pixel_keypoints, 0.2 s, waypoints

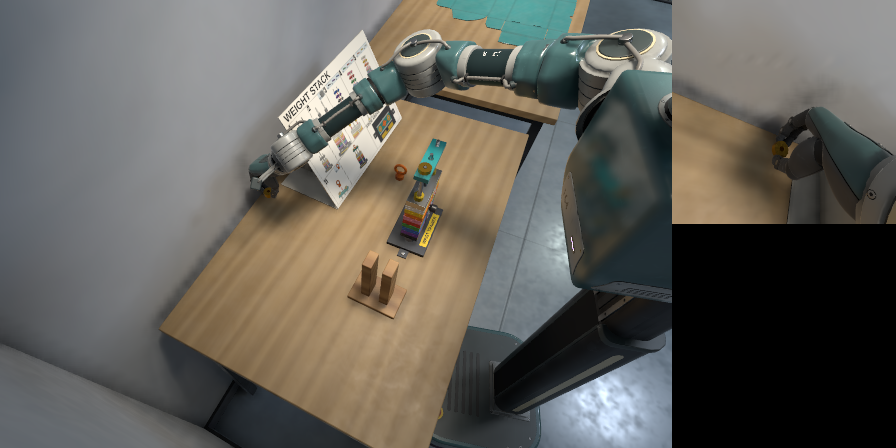R -181 -88 1041, 4 57 82, -79 -49 37, 20, tips 15 30 124, 23 64 125, 6 65 125, -10 41 57, -22 41 51. Base. Camera 868, -4 -57 -82

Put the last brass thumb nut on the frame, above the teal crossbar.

R417386454430439461424433456t501514496i499493498m500493497r500502499l500501500 B500500500
